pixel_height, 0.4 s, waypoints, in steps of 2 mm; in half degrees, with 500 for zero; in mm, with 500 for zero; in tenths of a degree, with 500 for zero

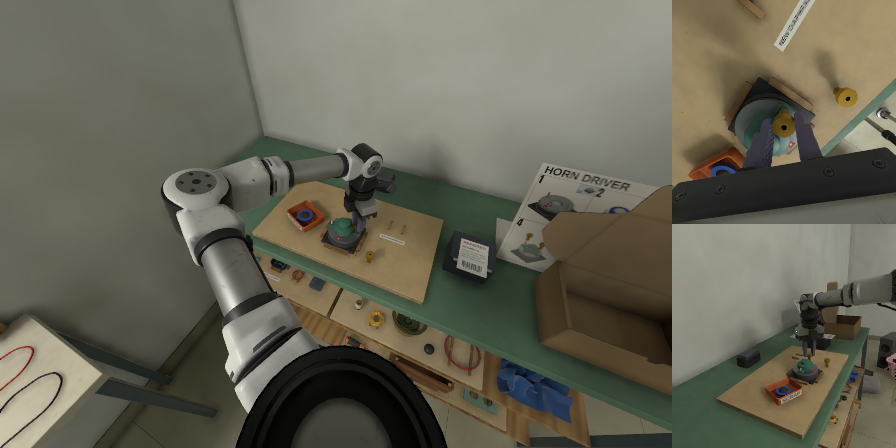R 67 553 500, -1 100 1, 38 1 -92, 26. Base. Camera 1433, 0 74 67, 100 0 0

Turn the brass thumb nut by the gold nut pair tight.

R357223440500499500517 B500500500
